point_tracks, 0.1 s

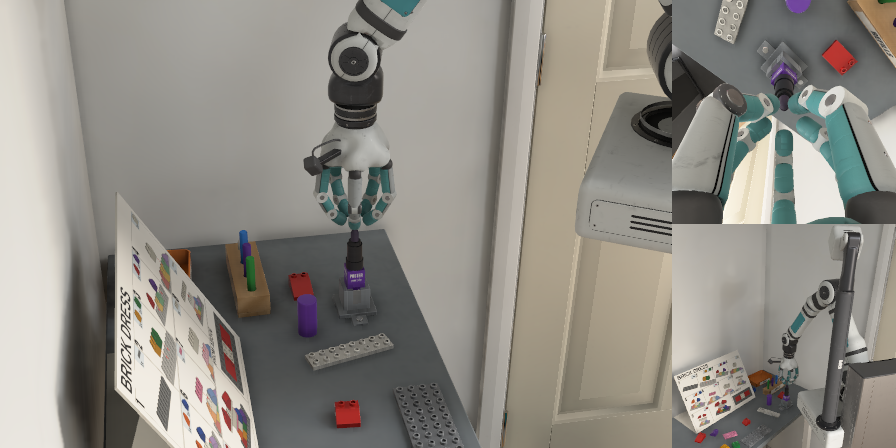R 28 -15 1524, 0 87 50, 2 -50 87, 25, tips 0 -20 146, 19 -6 146, 12 16 146, -12 17 146, -19 -6 146. Base. Camera 1669, 0 -87 -50
0: (354.3, 138.7, 1.465)
1: (353.6, 220.2, 1.505)
2: (353.7, 205.3, 1.544)
3: (0.000, -0.020, 0.146)
4: (0.019, -0.006, 0.146)
5: (0.012, 0.016, 0.146)
6: (-0.012, 0.017, 0.146)
7: (-0.019, -0.006, 0.146)
base: (0.000, 0.000, 0.000)

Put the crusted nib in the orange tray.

0: (354.2, 155.2, 1.478)
1: (353.7, 235.1, 1.519)
2: (354.0, 220.8, 1.556)
3: (0.000, -0.017, 0.147)
4: (0.016, -0.005, 0.147)
5: (0.011, 0.014, 0.147)
6: (-0.010, 0.015, 0.147)
7: (-0.016, -0.005, 0.147)
